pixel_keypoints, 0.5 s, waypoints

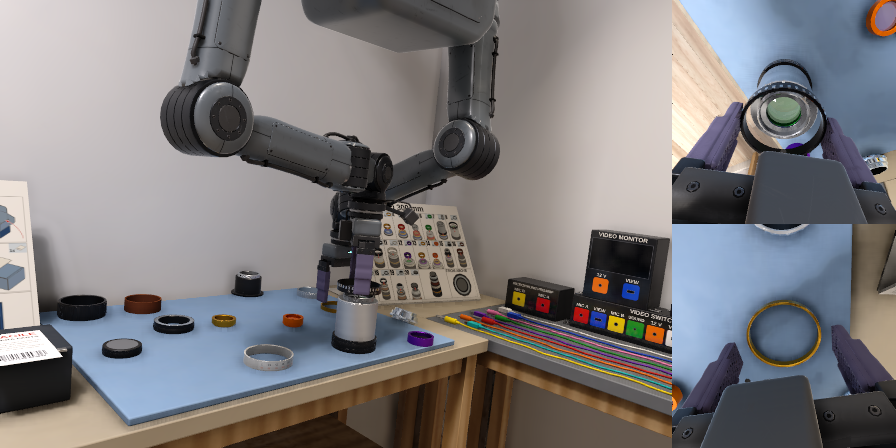R 7 168 1258, -9 99 10, 74 0 67, 94. L 43 110 987, -9 99 9, -6 -9 99, 82. Base. Camera 334, 9 -99 -10

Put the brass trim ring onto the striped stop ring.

R506541502483618501518612502 L527506502518593495524608509
